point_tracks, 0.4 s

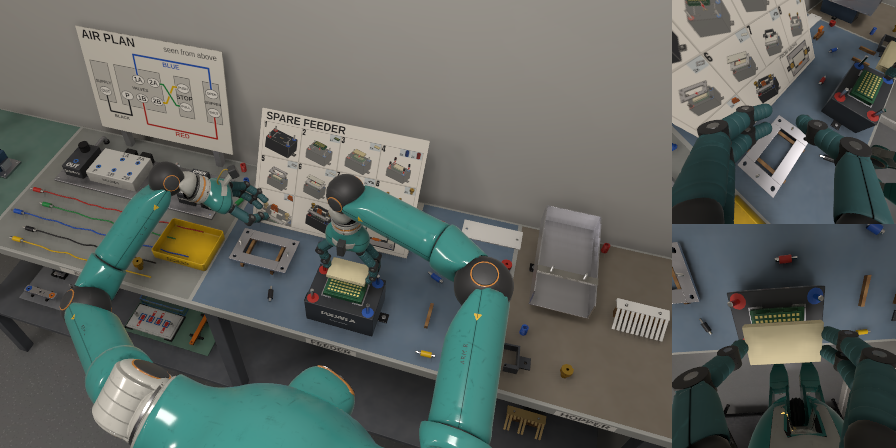R 27 95 1255, 4 64 77, 94 23 -24, 80, tips 0 -49 145, 12 48 147, -12 48 147. L -172 -35 1349, 75 24 62, 27 73 -62, 26, tips 0 22 145, 12 -21 147, -12 -21 147. Base. Camera 2054, -3 -64 -77
0: (346.3, 231.9, 1.163)
1: (325.9, 261.6, 1.267)
2: (370.1, 273.2, 1.243)
3: (0.000, -0.049, 0.145)
4: (0.012, 0.048, 0.147)
5: (-0.012, 0.048, 0.147)
10: (214.2, 193.4, 1.275)
11: (262.0, 214.8, 1.335)
12: (258.1, 200.5, 1.363)
13: (0.000, 0.022, 0.145)
14: (0.012, -0.021, 0.147)
15: (-0.012, -0.021, 0.147)
base: (0.000, 0.000, 0.000)

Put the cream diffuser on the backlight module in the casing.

0: (342.9, 244.7, 1.200)
1: (326.4, 273.1, 1.303)
2: (363.0, 283.0, 1.282)
3: (0.000, -0.031, 0.144)
4: (0.012, 0.033, 0.146)
5: (-0.012, 0.035, 0.146)
10: (214.3, 193.4, 1.275)
11: (262.2, 214.8, 1.335)
12: (258.3, 200.5, 1.363)
14: (0.012, -0.021, 0.146)
15: (-0.012, -0.021, 0.146)
